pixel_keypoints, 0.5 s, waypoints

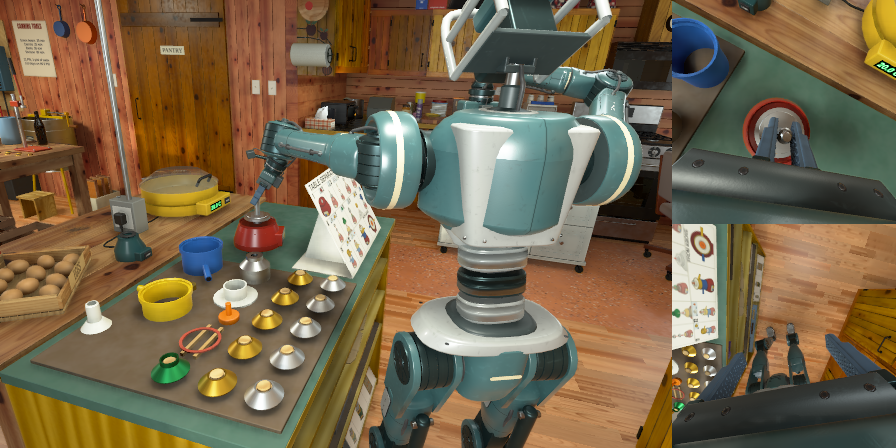R 388 -220 1139, -3 93 36, 99 -2 14, 110. L -266 -79 1332, -53 79 32, 3 -36 93, 18. Base. Camera 566, 3 -93 -36

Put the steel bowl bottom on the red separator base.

R642316500 L436422498420464499418468506 B500500500
